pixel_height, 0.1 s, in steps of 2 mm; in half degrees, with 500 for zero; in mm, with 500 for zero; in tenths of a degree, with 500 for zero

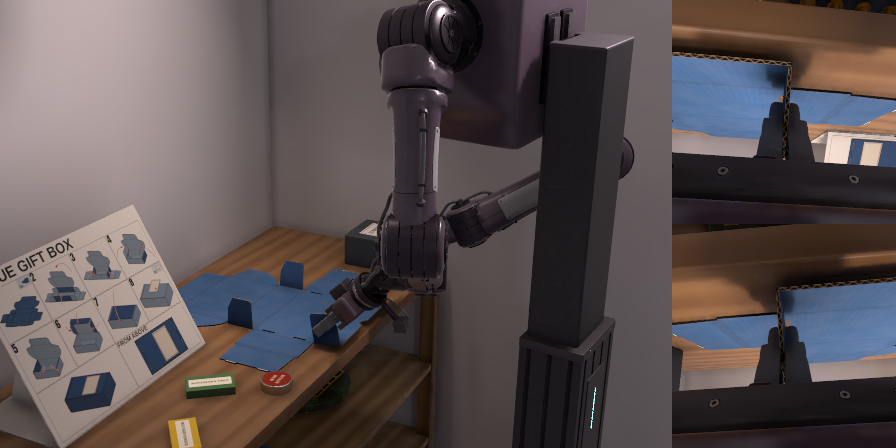R 66 805 1790, -63 70 32, -45 0 -89, 2. L -29 804 1603, -64 70 32, -45 0 -89, 2. Base. Camera 1642, 0 35 94, 100 0 0

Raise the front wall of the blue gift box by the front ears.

R373288420491501484498 L327328420492500483498 B500500500
